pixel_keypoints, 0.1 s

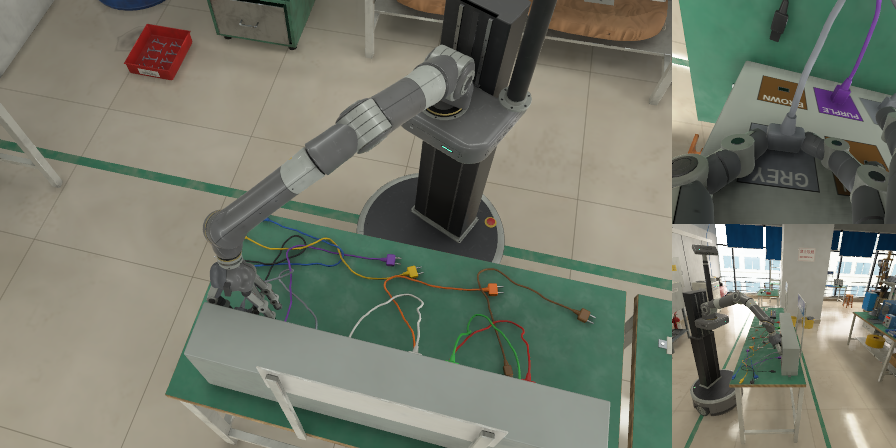R -251 225 1598, 2 77 64, 100 4 -8, 29, tips 0 -27 174, 30 95 177, 0 25 177, -30 96 176. Base. Camera 2471, -5 -49 -87

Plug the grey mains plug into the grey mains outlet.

R398579499397629498410629499t500530487i500499500m500453474r500498501 B500500500
